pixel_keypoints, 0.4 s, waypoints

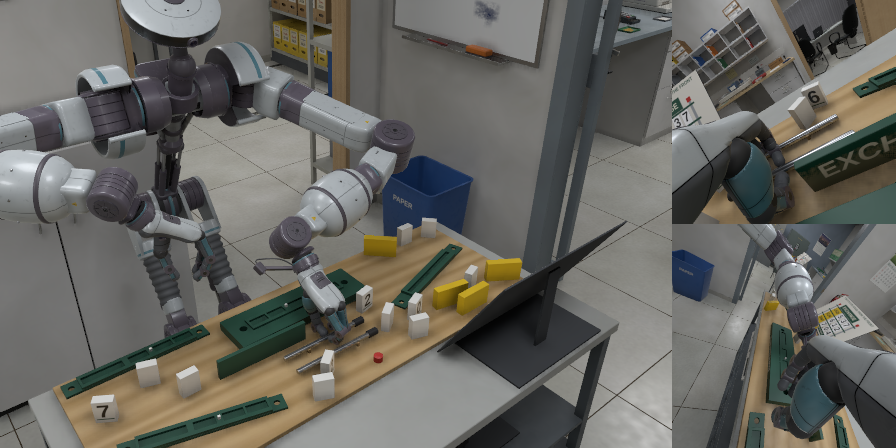R -333 104 1412, 1 86 51, 95 -16 26, 27, tips 22 35 153, 30 82 154, 6 81 155. L -15 265 1470, 13 92 37, -67 -19 72, 0, tips 24 -44 133, 27 -75 135, 8 -55 93. Base. Camera 988, 0 -86 -51

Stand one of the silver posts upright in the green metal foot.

R343499500338571499362566501t499499500i500500500 L485601499492669497496671500t501494497i501505497m500501496 B500500500
